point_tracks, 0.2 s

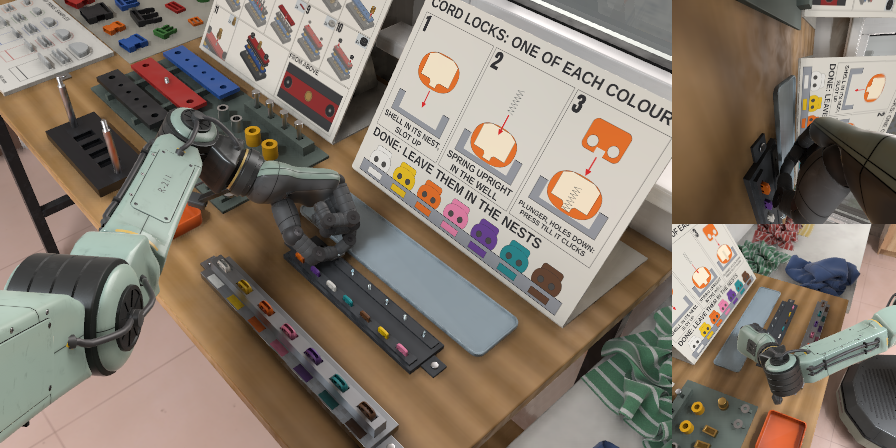R 7 47 948, 50 86 -5, 76 -42 50, 0, tips 22 48 128, 25 63 131, 8 53 78, -14 51 70. Base. Camera 713, -1 -72 -70
0: (296.9, 182.4, 0.954)
1: (334.9, 260.2, 0.943)
2: (345.8, 253.8, 0.952)
3: (0.022, 0.048, 0.128)
4: (0.025, 0.063, 0.131)
5: (0.008, 0.053, 0.078)
6: (-0.014, 0.051, 0.070)
base: (0.000, 0.000, 0.000)

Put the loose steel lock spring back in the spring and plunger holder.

0: (297.0, 183.1, 0.954)
1: (334.8, 260.9, 0.943)
2: (345.9, 254.4, 0.953)
3: (0.023, 0.051, 0.126)
4: (0.025, 0.061, 0.129)
5: (0.008, 0.054, 0.078)
6: (-0.014, 0.051, 0.069)
